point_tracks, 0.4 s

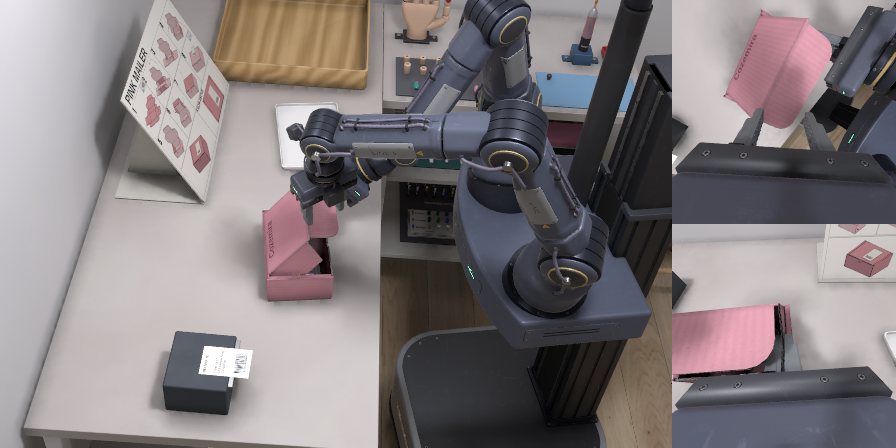R -50 -48 1874, -81 47 35, -10 -70 71, 2. L -23 -25 1714, -1 54 84, 86 -42 28, 55. Base. Camera 1393, 5 -71 -71
0: (358.9, 169.6, 1.831)
1: (310.4, 202.6, 1.866)
2: (309.6, 195.1, 1.882)
10: (323.0, 171.4, 1.613)
11: (340.3, 201.2, 1.725)
12: (304.9, 218.0, 1.704)
base: (0.000, 0.000, 0.000)

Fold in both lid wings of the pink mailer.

0: (358.6, 169.6, 1.832)
1: (310.1, 202.5, 1.867)
2: (309.3, 195.6, 1.882)
10: (303.2, 160.2, 1.646)
11: (335.9, 195.1, 1.741)
12: (298.3, 209.1, 1.738)
